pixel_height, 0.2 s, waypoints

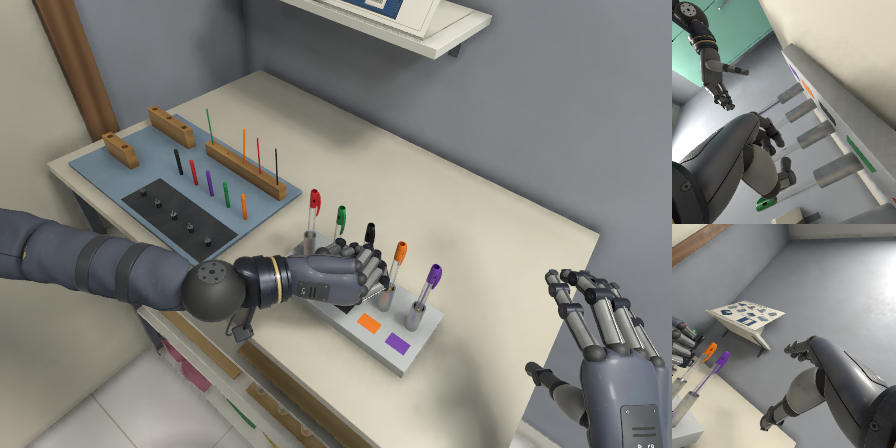R 258 372 215, -6 42 90, -3 -91 42, 96, tips 15 -12 123, 21 106 124, 4 106 125, -13 107 122, -28 104 102. L 82 445 370, 55 11 83, -83 0 56, 7, tips 18 -31 106, 18 -63 108, 6 -43 74, -9 -40 66, -21 -39 59. Base. Camera 553, 6 72 69, 100 -8 0

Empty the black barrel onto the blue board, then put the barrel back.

R546327181t500500500i500500500m500500500r500500500l500500500 L367251107500500500499t500498500i500502500m500500500r500500500l500500500 B500500500
